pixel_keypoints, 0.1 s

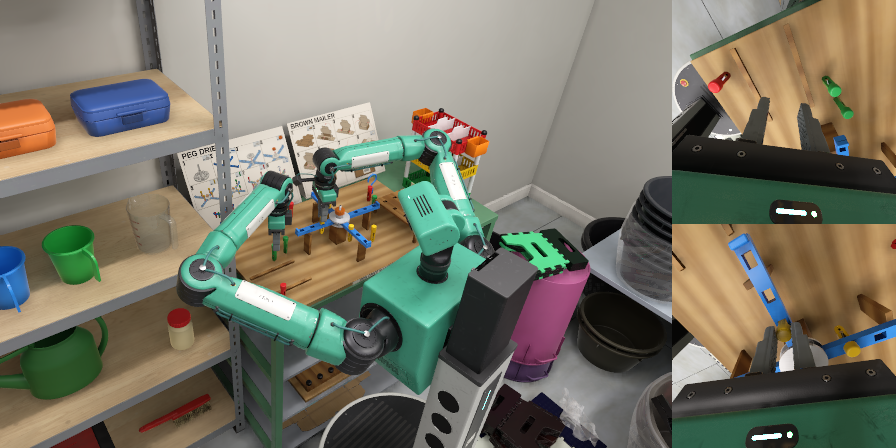R -45 -27 1743, -7 80 60, -33 -59 74, 17. L -181 56 1587, -7 78 62, -10 -62 78, 33. Base. Camera 1166, 7 -80 -60

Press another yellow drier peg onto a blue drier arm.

R488449507486495510485491503 L440479500 B500500500
